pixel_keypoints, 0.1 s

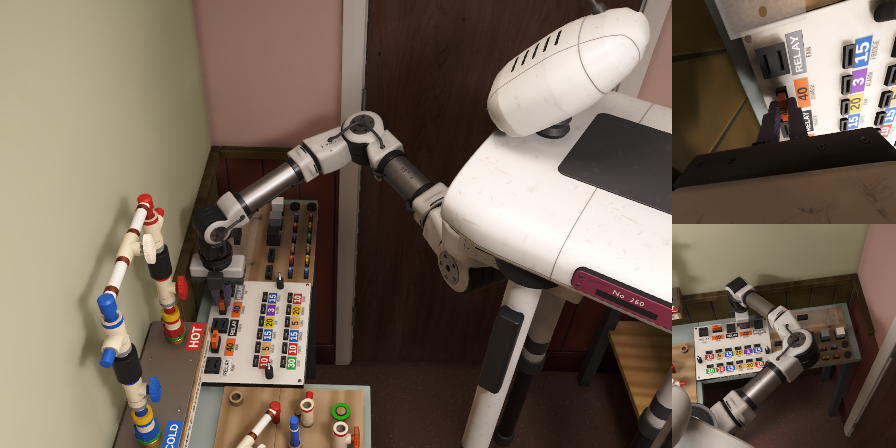R -254 169 1490, -2 75 66, 100 3 -1, 12. Base. Camera 1156, 1 -75 -66

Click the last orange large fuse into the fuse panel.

R381554500377611500396611500 B500500500
